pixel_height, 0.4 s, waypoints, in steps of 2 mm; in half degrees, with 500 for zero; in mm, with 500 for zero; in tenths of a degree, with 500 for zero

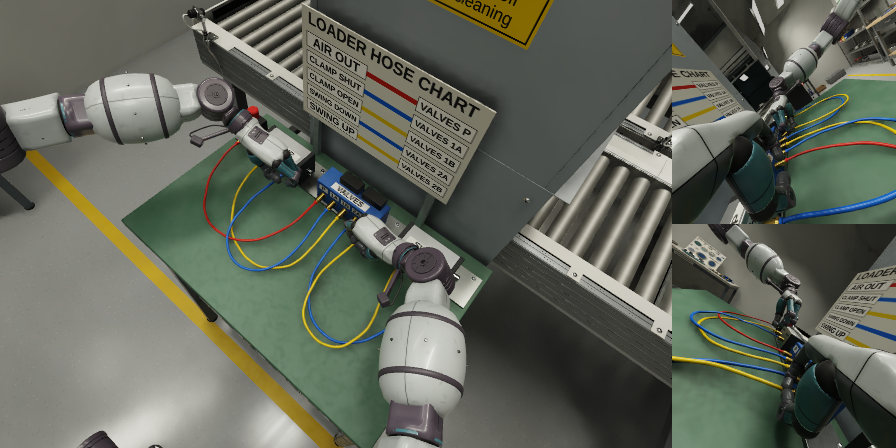R 99 857 454, -22 91 35, -53 -41 75, 0, tips 23 49 133, 28 63 135, 9 56 78. L -80 807 589, 37 92 -15, -76 39 51, 9, tips 24 -37 134, 26 -79 135, 9 -54 93. Base. Camera 1746, 5 86 51, 100 -6 0

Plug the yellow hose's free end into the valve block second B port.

R353243444500500500500t502509496i501492496m500500499 L285182469500500500501t500500500i500500500m500500500 B500500500
